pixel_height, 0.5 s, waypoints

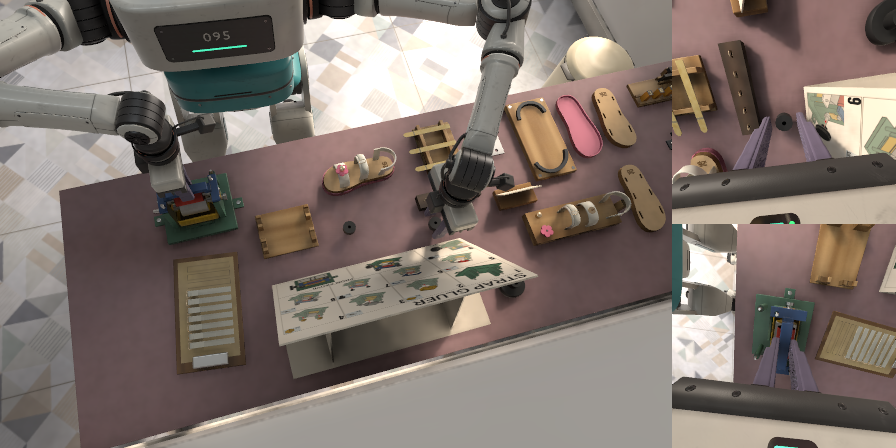R -261 876 378, -1 100 0, 25 0 -97, 17. L 252 969 349, 0 100 0, 26 0 -97, 42. Base. Camera 999, 4 94 33, 100 -4 0

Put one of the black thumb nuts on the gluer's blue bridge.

R184188124500500500525 L434222032500500500478
